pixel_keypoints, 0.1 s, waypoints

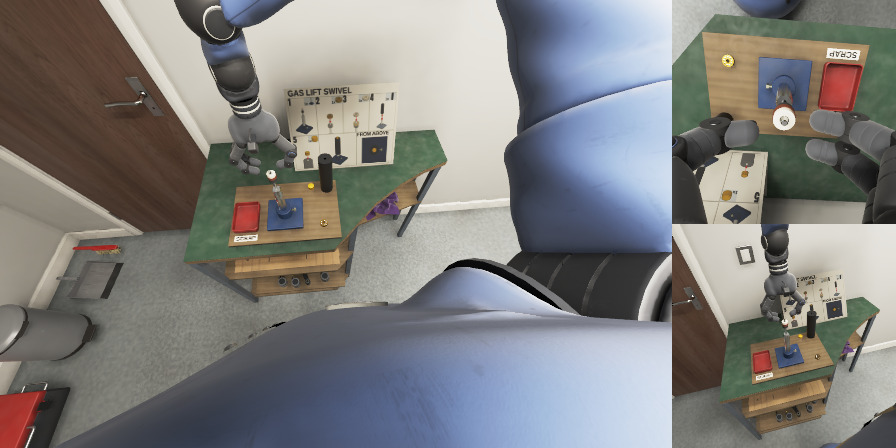R -188 -157 649, 0 48 88, -100 8 -5, 45, tips 0 -35 159, 15 32 161, -15 32 161. Base. Camera 759, 0 -48 -88

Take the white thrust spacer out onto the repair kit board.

R421366514443417512423419513t500503499i500498500m500498500 B500500500
